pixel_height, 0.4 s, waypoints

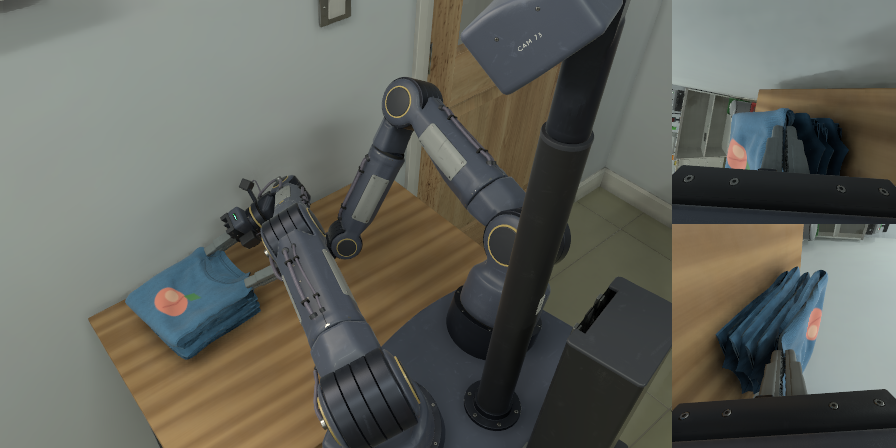R -206 1014 883, -90 38 -20, -30 -89 -33, 3. L -305 1012 979, -82 51 -24, 39 82 42, 3. Base. Camera 1105, -2 69 72, 100 2 0

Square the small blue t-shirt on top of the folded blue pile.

R252281089500500500501 L213249090500500500501 B500500500
